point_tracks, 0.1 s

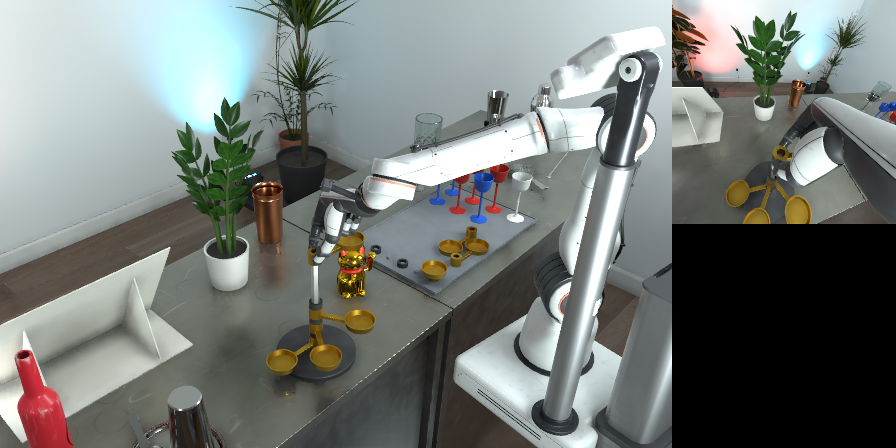R -43 57 1470, -39 83 40, -23 -51 83, 11, tips 21 43 176, 22 87 178, 9 64 89, -14 61 79, -31 59 72. Base. Camera 1115, 0 -85 -53
0: (336.8, 202.8, 1.422)
1: (316.6, 253.4, 1.458)
2: (313.6, 245.7, 1.483)
3: (0.021, 0.043, 0.176)
4: (0.022, 0.087, 0.178)
5: (0.009, 0.064, 0.089)
6: (-0.014, 0.061, 0.079)
7: (-0.031, 0.059, 0.072)
base: (0.000, 0.000, 0.000)

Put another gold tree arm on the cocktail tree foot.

0: (337.1, 205.3, 1.425)
1: (316.4, 254.4, 1.465)
2: (314.5, 249.3, 1.481)
3: (0.023, 0.069, 0.167)
4: (0.026, 0.060, 0.168)
6: (-0.015, 0.061, 0.079)
7: (-0.030, 0.059, 0.073)
